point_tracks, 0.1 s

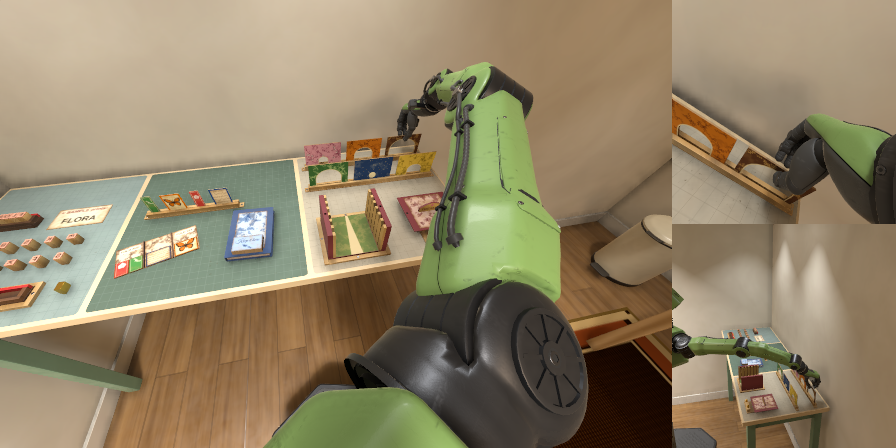R 230 -300 809, -5 59 80, -19 -80 57, 13, tips 15 33 124, 24 62 125, 6 61 125, -10 40 66. Base. Head -43 49. Camera 509, 0 -65 -76
0: (414.8, 97.7, 0.713)
1: (405.3, 136.7, 0.800)
2: (401.7, 130.9, 0.819)
3: (0.015, 0.033, 0.124)
4: (0.024, 0.062, 0.125)
5: (0.006, 0.061, 0.125)
6: (-0.010, 0.040, 0.066)
base: (0.000, 0.000, 0.000)
head: (-0.754, 0.856)

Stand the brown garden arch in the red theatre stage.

0: (414.8, 98.2, 0.714)
1: (405.3, 137.1, 0.801)
2: (401.7, 131.3, 0.820)
3: (0.015, 0.032, 0.124)
4: (0.024, 0.061, 0.125)
5: (0.006, 0.062, 0.125)
6: (-0.010, 0.041, 0.066)
base: (0.000, 0.000, 0.001)
